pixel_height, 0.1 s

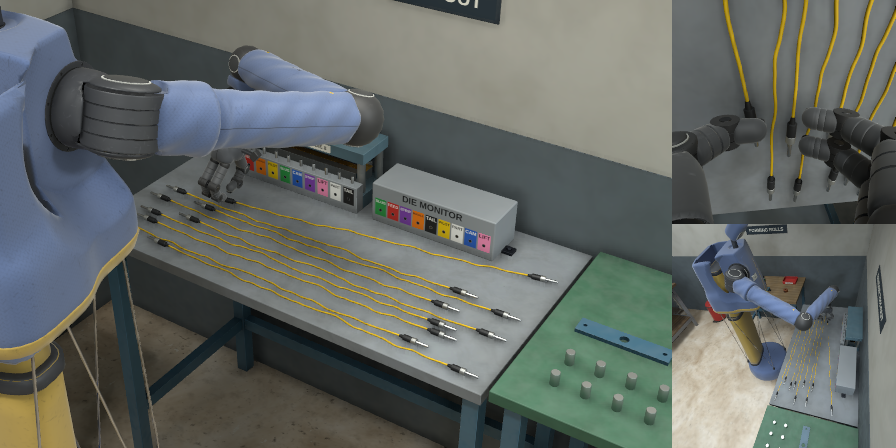R -291 1364 2237, -19 98 -5, -53 -14 -84, 31, tips 0 -28 159, 15 26 160, -15 26 160. Base. Camera 1414, 0 55 84, 100 0 0

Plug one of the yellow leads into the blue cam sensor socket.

R228194033505488484499t500500500i500500500m500500500 B500500500
